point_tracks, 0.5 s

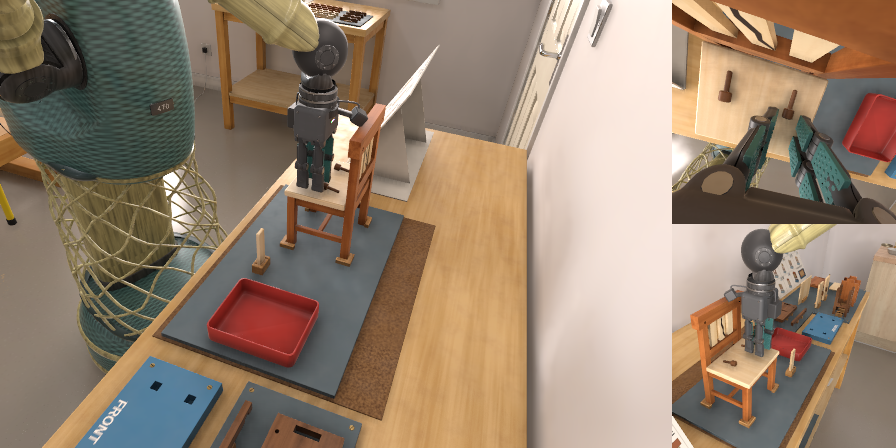R -41 -91 832, -7 78 62, -33 57 -76, 26. Camera 612, 8 -79 -61
0: (316.1, 114.7, 0.758)
1: (317.7, 168.7, 0.849)
2: (308.6, 180.7, 0.814)

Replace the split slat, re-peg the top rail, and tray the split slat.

0: (320.0, 86.2, 0.733)
1: (320.0, 144.2, 0.827)
2: (313.3, 157.1, 0.787)
